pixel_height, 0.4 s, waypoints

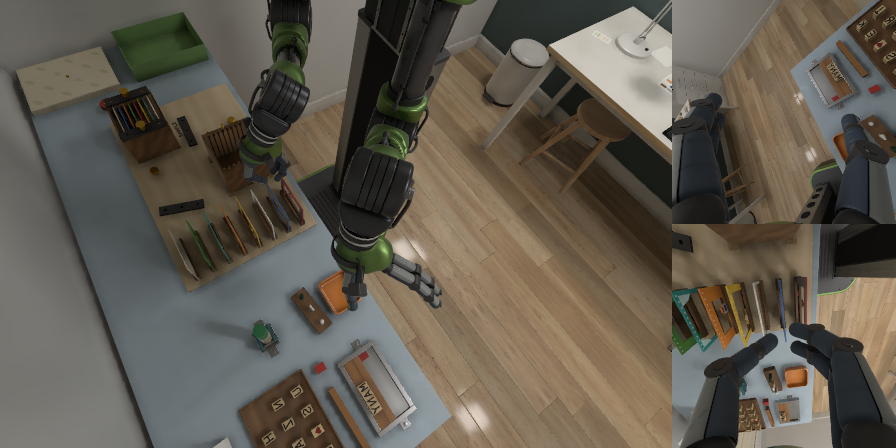R -96 694 436, 7 100 4, 84 -8 54, 12, tips 0 -15 145, 12 14 146, -12 14 146. L 145 551 115, 53 71 -47, -80 59 0, 126, tips 0 75 145, 12 -74 147, -12 -74 147. Base. Camera 917, 9 91 41, 100 -9 0

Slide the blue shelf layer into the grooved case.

R271189168500500500501t500500500i500500500m500500500 L385306319500500500500 B500500500
